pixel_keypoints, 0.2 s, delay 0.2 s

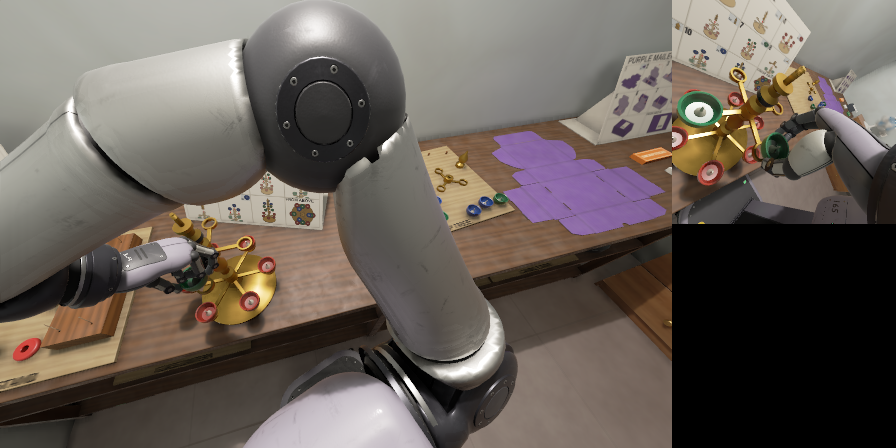R -224 81 350, 0 59 81, 68 -59 43, 33, tips 13 15 104, 20 60 105, 5 61 105, -8 36 47. Base. Head -31 54. Camera 557, 0 -59 -81

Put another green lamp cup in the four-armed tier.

R312522553351593549374569528t501512498i499495499m500494498r500500500 B500500500
